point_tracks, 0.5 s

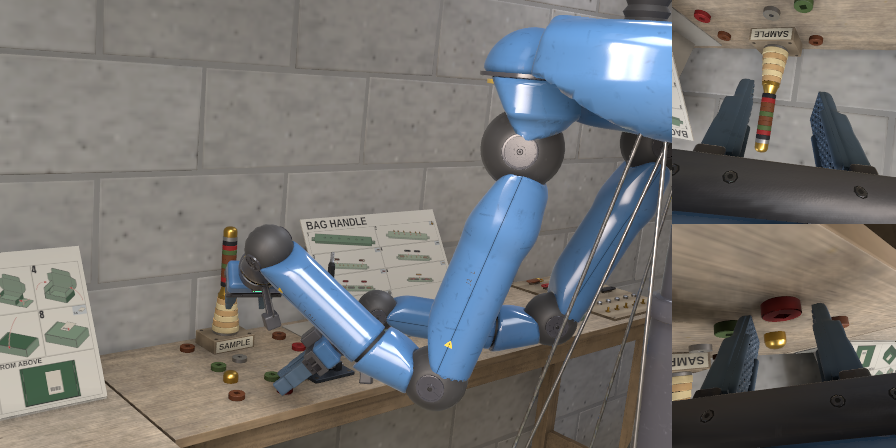R -97 294 1523, -77 61 18, -8 19 -98, 46. L -161 135 1443, -26 44 86, -96 -2 -28, 49. Base. Camera 622, 8 -98 -20
0: (332.7, 342.2, 1.501)
1: (286.0, 372.7, 1.555)
2: (281.1, 386.1, 1.491)
10: (256.4, 273.0, 1.340)
11: (225.5, 298.8, 1.434)
12: (263.7, 298.6, 1.453)
base: (0.000, 0.000, 0.000)

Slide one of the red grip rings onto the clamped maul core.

0: (332.6, 342.8, 1.501)
1: (285.3, 375.4, 1.545)
2: (281.9, 384.7, 1.501)
10: (256.7, 272.9, 1.340)
11: (225.7, 298.7, 1.434)
12: (263.8, 298.6, 1.453)
